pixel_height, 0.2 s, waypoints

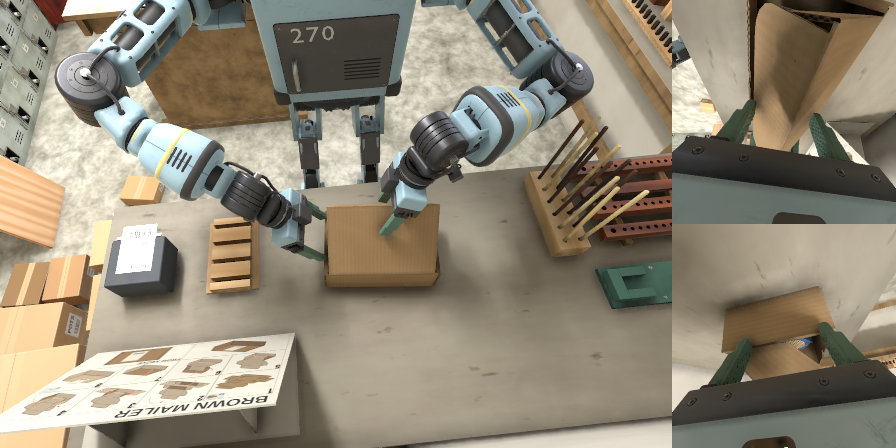R -61 756 368, 59 81 0, 1 0 100, 90. L 76 683 380, -34 93 -11, -1 -12 -99, 72. Base. Camera 840, -3 89 46, 100 4 0

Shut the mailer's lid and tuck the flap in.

R319236076500501502499 L384218126502500500499 B500500500
